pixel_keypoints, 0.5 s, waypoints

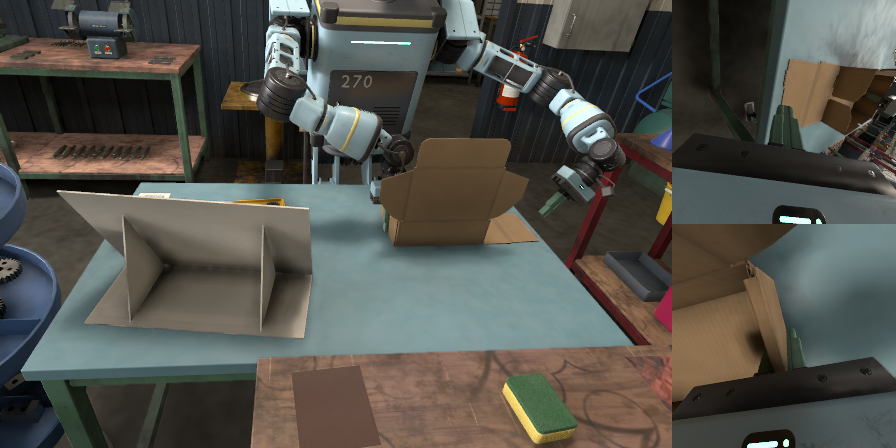R 144 7 1147, -4 91 41, -99 2 -12, 9. L 578 -34 1189, -65 71 28, -75 -53 -39, 0. Base. Camera 627, 6 -84 -53

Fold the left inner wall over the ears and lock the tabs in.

R552443503556505503548507504 L735444512698486511703494513 B500500500
